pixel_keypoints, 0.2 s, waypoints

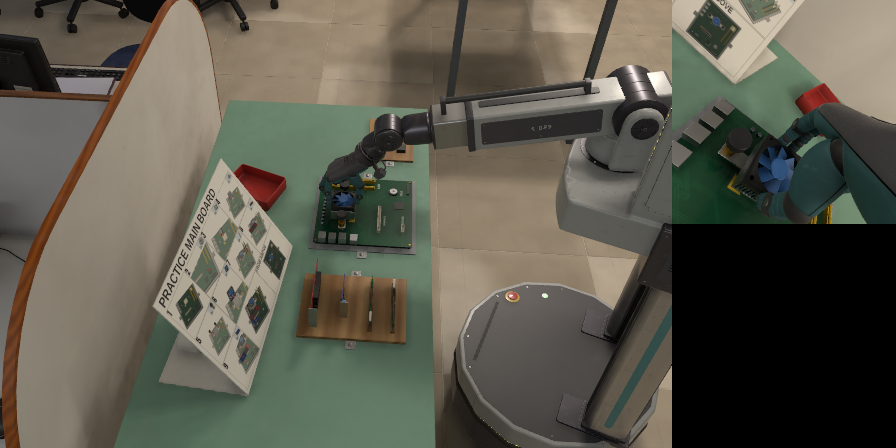R 16 -64 1706, 3 71 71, -100 -4 8, 53, tips 15 11 123, 24 79 123, 7 79 123, -8 29 64, -17 32 56. Base. Camera 1228, 0 -71 -71

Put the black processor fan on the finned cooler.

R504412505517467505494465504t504544483i497472495m498474492r500500499l501499501 B500500500
